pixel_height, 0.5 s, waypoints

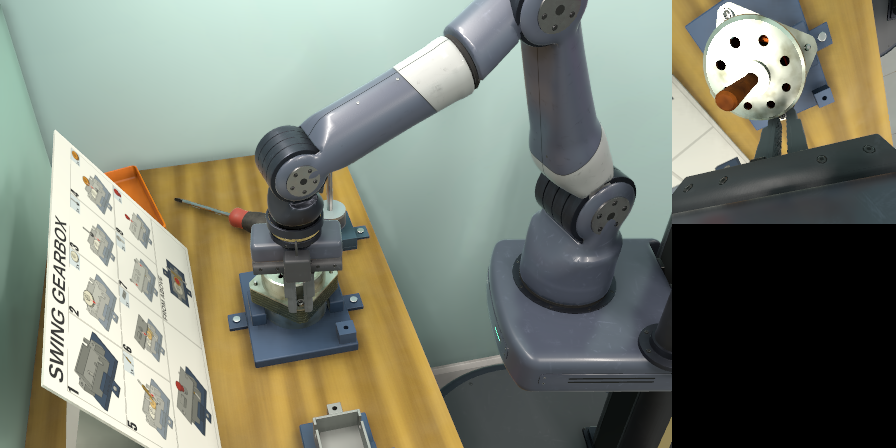R -56 707 701, 0 100 1, 100 0 6, 10. Base. Camera 791, -1 63 77, 100 1 0

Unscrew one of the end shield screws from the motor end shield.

R301300084500451499515 B500500500
